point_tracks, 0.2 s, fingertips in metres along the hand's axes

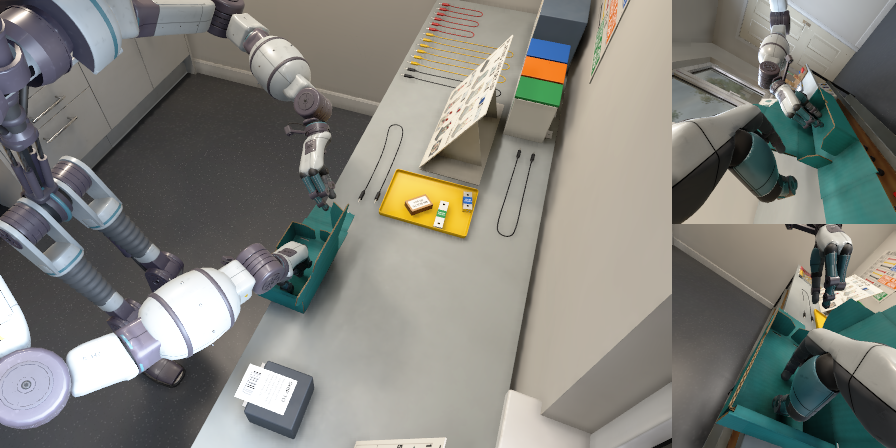R -107 143 1252, 8 62 78, 50 -70 51, 16, tips 21 33 153, 23 83 155, 9 54 93. L -22 -68 1283, 40 84 37, 27 -49 83, 27, tips 22 -25 153, 22 -91 154, 8 -54 92. Base. Camera 1878, -1 -61 -79
0: (286.8, 251.4, 1.159)
1: (290.2, 283.0, 1.243)
2: (297.6, 272.6, 1.261)
3 thumb: (0.021, 0.033, 0.153)
4 index: (0.023, 0.083, 0.155)
5 middle: (0.009, 0.054, 0.093)
10: (307.8, 157.6, 1.239)
11: (329.1, 193.6, 1.302)
12: (324.2, 201.4, 1.263)
13 thumb: (0.022, -0.025, 0.153)
14 index: (0.022, -0.091, 0.154)
15 middle: (0.008, -0.054, 0.092)
base: (0.000, 0.000, 0.000)

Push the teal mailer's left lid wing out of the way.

0: (286.6, 256.8, 1.170)
1: (289.9, 287.6, 1.255)
2: (298.1, 275.8, 1.275)
3 thumb: (0.022, 0.028, 0.155)
4 index: (0.023, 0.084, 0.155)
5 middle: (0.009, 0.055, 0.092)
10: (312.2, 164.7, 1.253)
11: (335.6, 201.1, 1.304)
12: (329.5, 208.2, 1.262)
13 thumb: (0.022, -0.023, 0.153)
14 index: (0.021, -0.093, 0.154)
15 middle: (0.008, -0.054, 0.093)
